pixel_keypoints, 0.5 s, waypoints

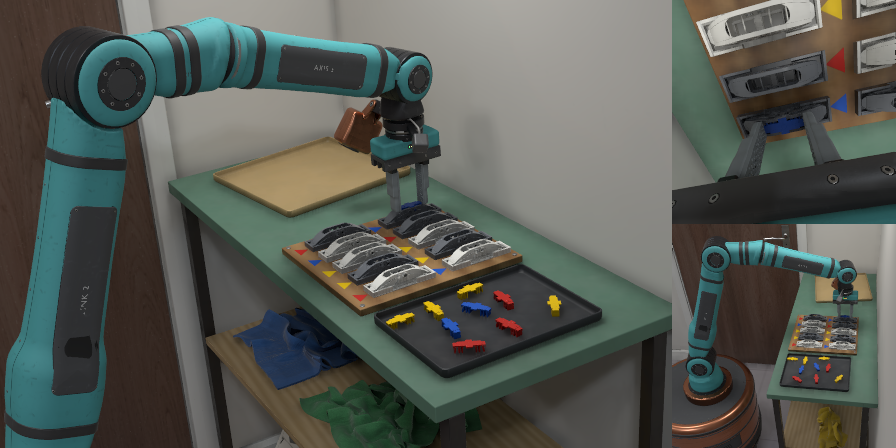R 126 -41 1831, 9 91 41, -88 27 -40, 43. Camera 761, -9 -91 -40

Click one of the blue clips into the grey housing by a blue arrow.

R568361500585454498559465500
